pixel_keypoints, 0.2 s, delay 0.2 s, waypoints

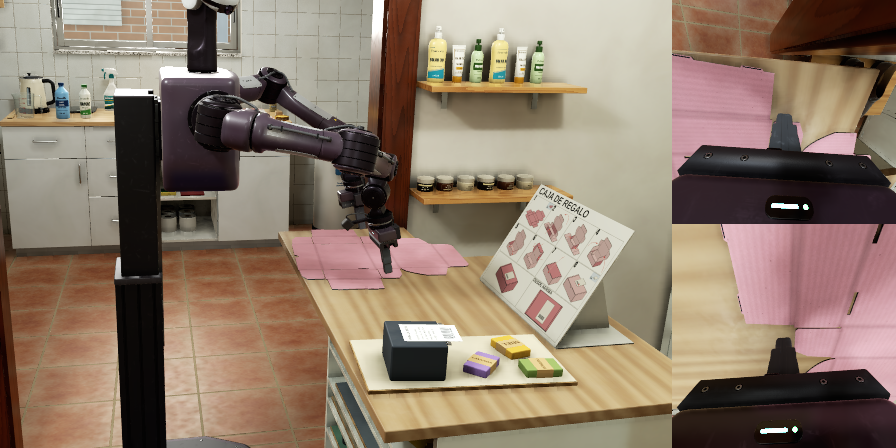R 137 117 1977, 17 94 31, -22 -27 94, 0. L 81 3 2355, 18 93 31, 96 -23 16, 0. Base. Camera 1583, 4 -96 -29

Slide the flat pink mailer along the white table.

R544515505551579505549575504 L518458504528510504522512504 B500500500
